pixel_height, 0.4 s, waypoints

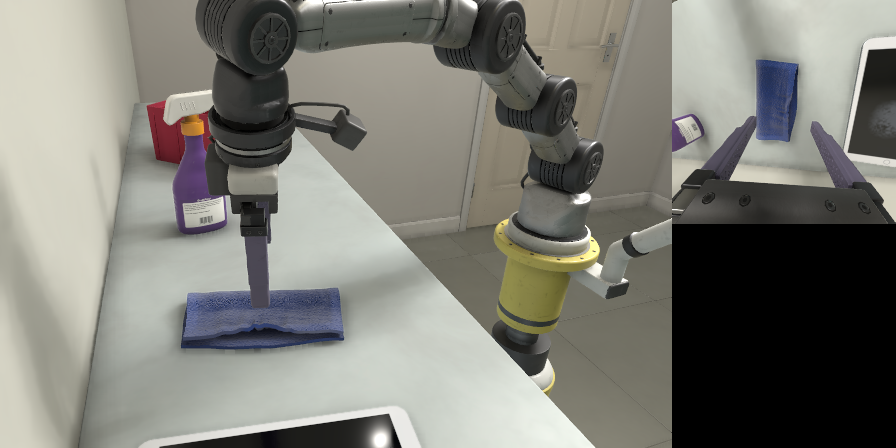R -70 261 430, -3 97 24, 9 25 -96, 80. Camera 374, 1 45 90, 100 -3 0

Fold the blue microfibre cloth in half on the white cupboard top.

R260256121496500499500
